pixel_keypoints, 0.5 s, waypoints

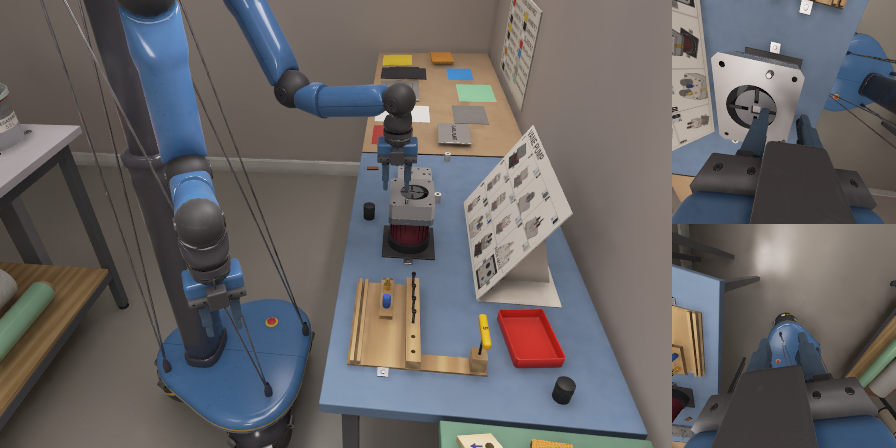R -202 178 869, 3 81 59, -94 22 -26, 40. L 153 -102 1233, 4 81 59, -99 -3 11, 42. Base. Camera 1650, -3 -81 -59

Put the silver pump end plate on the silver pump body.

R376572500 L569339583550407564583394594 B500500500
